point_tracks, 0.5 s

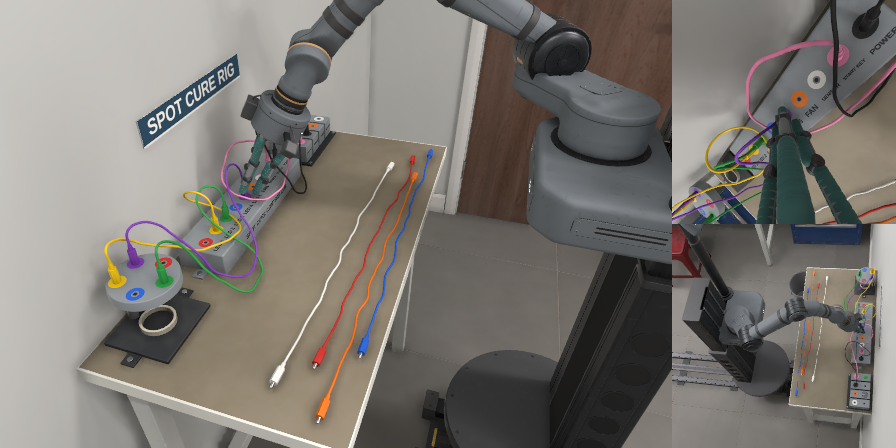R -180 -81 1024, -45 71 54, 42 -37 83, 21. Base. Camera 632, -1 -80 -61
0: (270.3, 137.4, 0.959)
1: (242.6, 186.8, 1.007)
2: (253.9, 180.9, 1.041)
base: (0.000, 0.000, 0.000)

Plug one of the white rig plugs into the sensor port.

0: (274.7, 121.1, 0.936)
1: (250.9, 174.4, 0.988)
2: (261.6, 166.6, 1.023)
